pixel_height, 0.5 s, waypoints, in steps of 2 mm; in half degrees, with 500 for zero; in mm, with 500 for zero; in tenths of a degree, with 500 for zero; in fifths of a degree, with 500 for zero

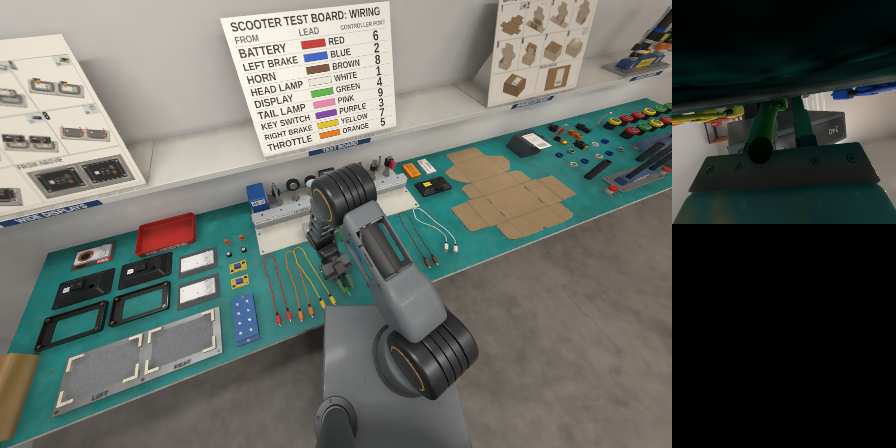R 33 737 260, 45 57 -68, 83 0 55, 22. Base. Head 0 55. Camera 1560, 0 82 57, 100 0 0

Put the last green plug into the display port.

R345285412502500502478 B500500500 E499500
